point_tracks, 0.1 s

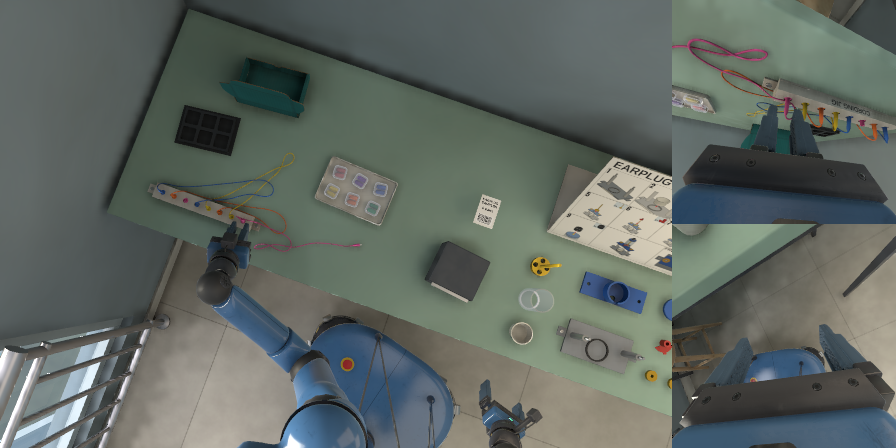R 432 454 1441, 22 -35 91, 80 59 4, 94. L -242 13 1385, 11 -57 82, -99 -15 3, 21. Base. Camera 2245, 0 -10 -99
0: (503.0, 428.1, 1.332)
1: (482.9, 383.8, 1.439)
2: (517.4, 409.2, 1.443)
10: (225.7, 257.7, 1.287)
11: (230.8, 227.1, 1.385)
12: (246.8, 229.5, 1.384)
base: (0.000, 0.000, 0.000)

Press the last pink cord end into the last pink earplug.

0: (503.1, 428.2, 1.332)
1: (482.9, 383.8, 1.439)
2: (517.4, 409.2, 1.443)
10: (229.0, 261.5, 1.262)
11: (234.3, 231.6, 1.364)
12: (253.2, 232.3, 1.357)
